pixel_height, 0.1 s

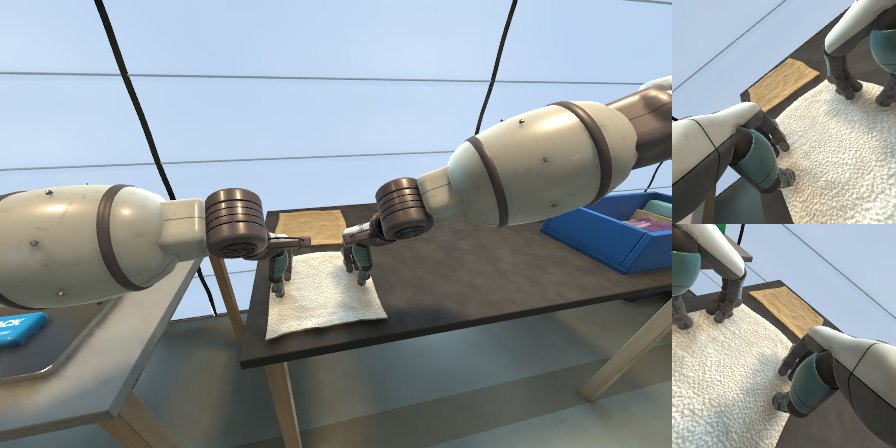R 53 381 443, 1 100 0, -35 0 94, 31, tips 21 32 153, 30 84 155, 6 84 155. L -130 381 407, 0 100 0, 4 0 -100, 31, tips 21 -32 153, 30 -84 154, 5 -84 155. Base. Head -11 29. Camera 407, 0 48 88, 100 0 0

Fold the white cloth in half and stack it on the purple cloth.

R356271024500500500501t500500500i500500500m500500500 L281282023500500500501t500500500i500500500m500500500 B500500500 E500500
